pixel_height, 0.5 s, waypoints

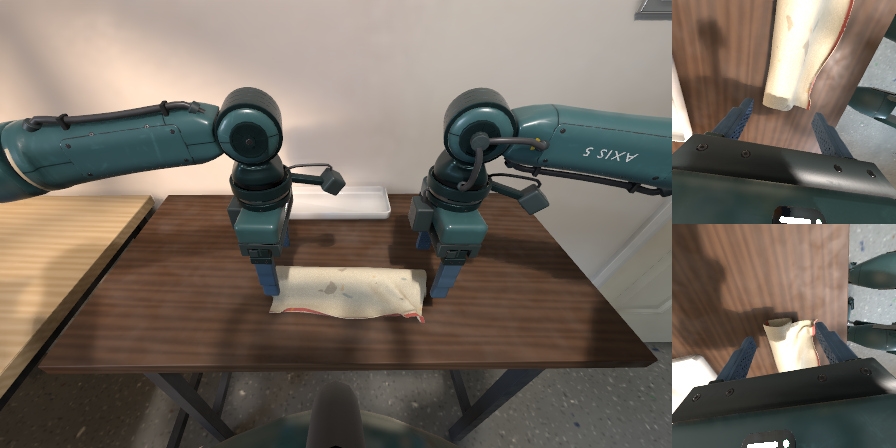R 142 320 276, 0 100 -2, -1 -2 -100, 83. L -88 320 280, -1 100 1, -3 1 -100, 83. Base. Head 0 41. Camera 390, 0 66 75, 100 0 0

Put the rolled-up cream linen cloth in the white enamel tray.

R431255072500500500502 L275253072500500500501 B500500500 E500500
